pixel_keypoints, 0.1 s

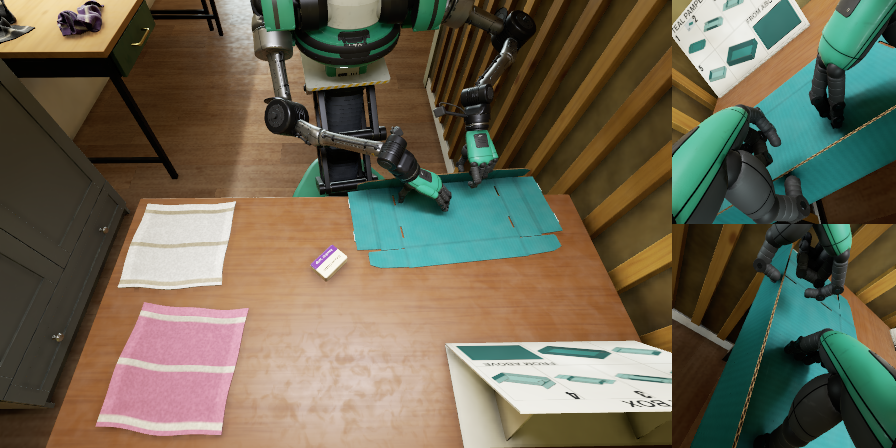R 240 -67 949, 3 56 83, 100 3 -5, 96, tips 15 -10 122, 21 106 124, 3 107 125, -13 107 122, -28 104 102. L 366 -123 950, 1 68 73, -11 -72 68, 25, tips 21 -20 105, 16 -75 108, 6 -44 74, -10 -40 66, -21 -39 60. Base. Camera 774, 0 -55 -84

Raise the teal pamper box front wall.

R590426517561467517602469516t504502501i500500500m503496501 L643386496627433494632446500t499499499m500500500r500500500l501500500 B500500500
